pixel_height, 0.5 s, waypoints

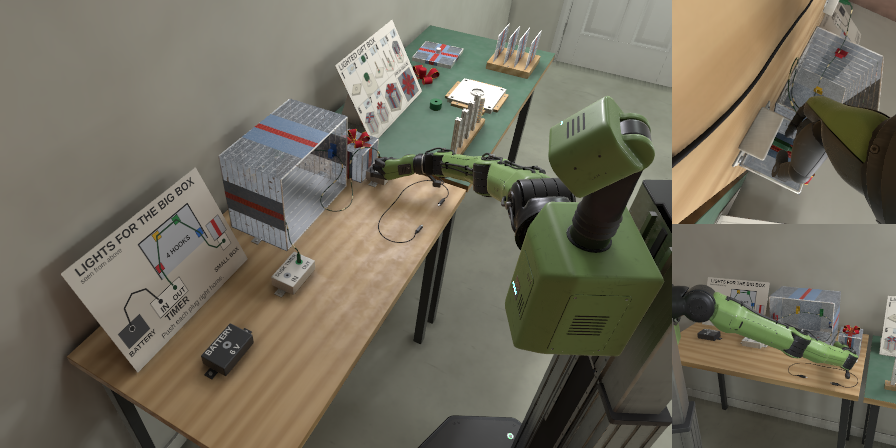R 128 1081 1433, -55 25 79, -81 4 -58, 13, tips 17 27 107, 17 67 108, 6 43 72, -10 40 64. Base. Camera 1133, 0 68 73, 100 1 0

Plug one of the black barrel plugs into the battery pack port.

R393161104491455513499t500500500i500501500m500500501r500500502 B500500500
